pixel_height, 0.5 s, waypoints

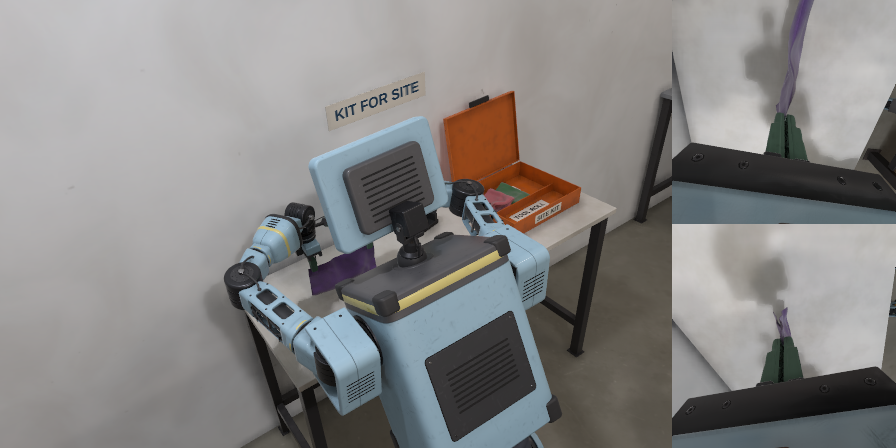R -29 1057 1402, -6 100 -3, 45 0 -89, 3. L -212 1057 1312, 5 100 3, 42 0 -91, 2. Base. Camera 1213, -7 56 82, 99 13 0

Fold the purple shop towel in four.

R367244146500500500503 L312267145500500500498 B500500500
